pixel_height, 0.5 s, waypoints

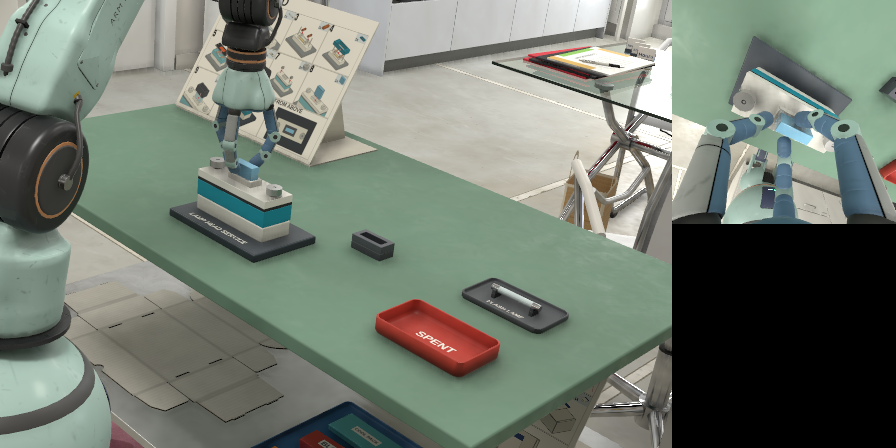R -95 534 1448, 1 100 0, 71 0 -70, 29, tips 0 -23 147, 19 11 146, -19 11 146. Base. Camera 629, 4 40 92, 99 -10 0

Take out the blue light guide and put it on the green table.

R239162090500500500471t500514496i486492496m514492496 B500500500
